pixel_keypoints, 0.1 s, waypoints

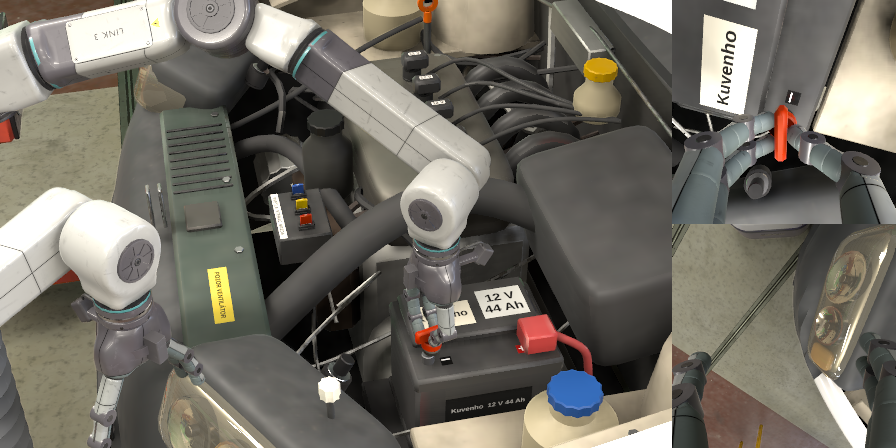R -212 208 1252, 4 79 61, 57 -52 63, 126, tips 0 -75 146, 12 74 147, -12 74 147. L 131 147 1525, 2 76 65, 38 60 -71, 8, tips 0 10 145, 12 -15 147, -12 -14 147. Camera 1851, -4 -79 -61

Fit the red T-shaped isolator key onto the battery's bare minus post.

R294659500265839500353717500 L596568503596671504591657501t500479489i500518493m500517493
